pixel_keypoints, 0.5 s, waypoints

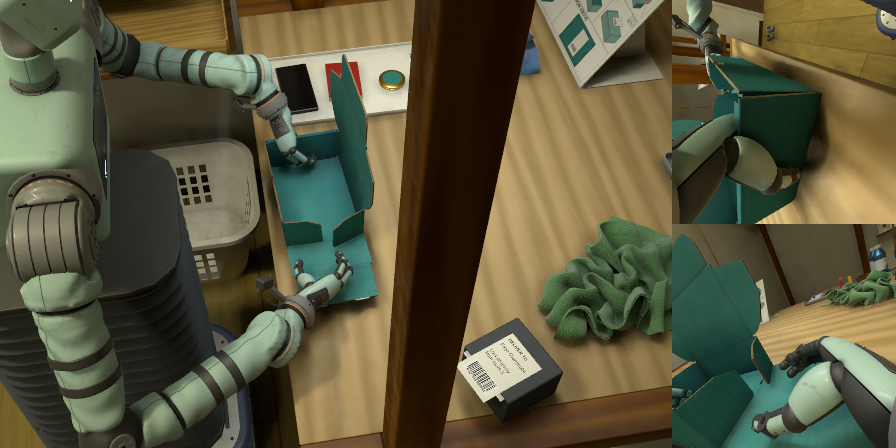R -29 67 1498, -12 -53 84, 99 -15 5, 57, tips 13 5 104, 18 74 105, 3 74 105. L -57 -138 1703, 58 36 73, -15 -83 53, 5, tips 11 -30 104, 17 -48 104, 3 -47 105. Base. Camera 2082, -1 -61 -79

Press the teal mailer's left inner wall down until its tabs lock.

R490616500460559500506549500t500500500i500500500m500500500 L432360503470391502471403504t500485494i500509497m501505497 B500500500
